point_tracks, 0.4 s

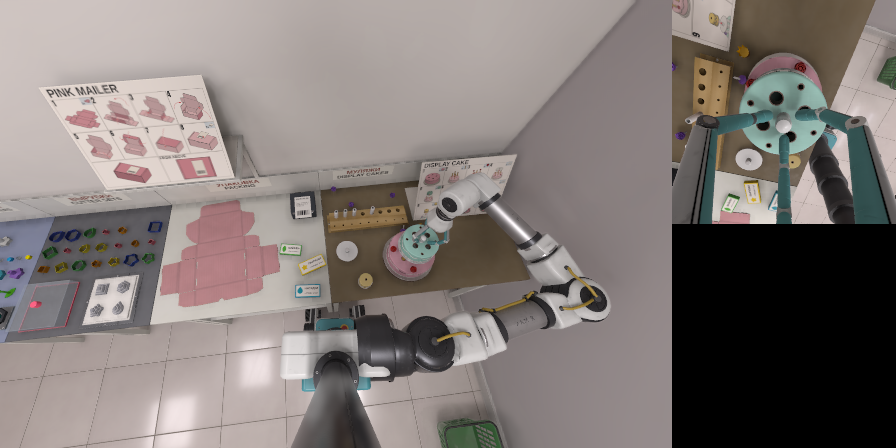R 333 54 936, 0 43 90, -14 89 -42, 36, tips 0 -24 200, 21 12 199, -21 12 199. Base. Camera 1113, -1 -42 -91
0: (434.2, 223.7, 0.827)
1: (422.6, 230.5, 0.947)
2: (422.7, 244.0, 0.924)
3: (0.000, -0.024, 0.200)
4: (0.021, 0.012, 0.199)
5: (-0.021, 0.012, 0.199)
base: (0.000, 0.000, 0.000)

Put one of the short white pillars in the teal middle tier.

0: (427.3, 210.1, 0.817)
1: (416.4, 220.6, 0.934)
2: (416.4, 230.2, 0.917)
3: (0.000, -0.019, 0.199)
4: (0.015, 0.008, 0.198)
5: (-0.016, 0.009, 0.198)
